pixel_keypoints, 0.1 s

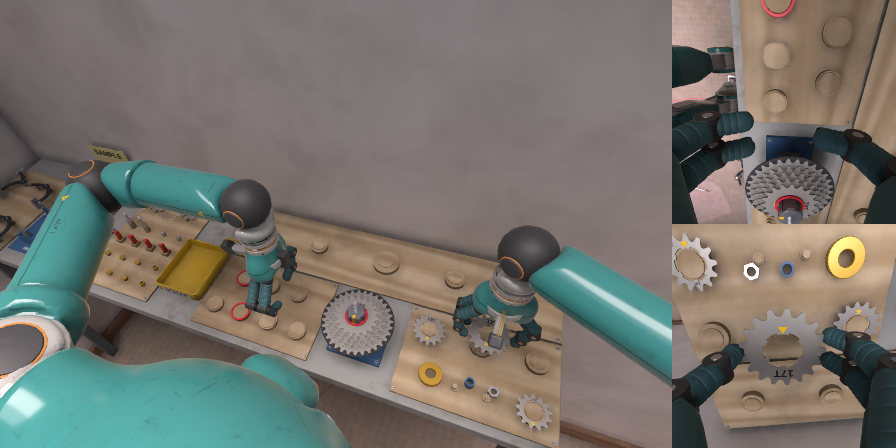R 264 186 679, 9 63 77, -92 -25 31, 66, tips 0 -43 145, 12 40 147, -12 39 147. L -104 128 743, 11 67 73, 37 -71 60, 45, tips 0 31 130, 12 -31 131, -12 -30 131. Base. Camera 749, -10 -66 -74

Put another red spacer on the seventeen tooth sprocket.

R637592485646654493603634485t500506499i500495499m500496500 L410550546435584542417628539t500500500i500501500m500500500 B500500500
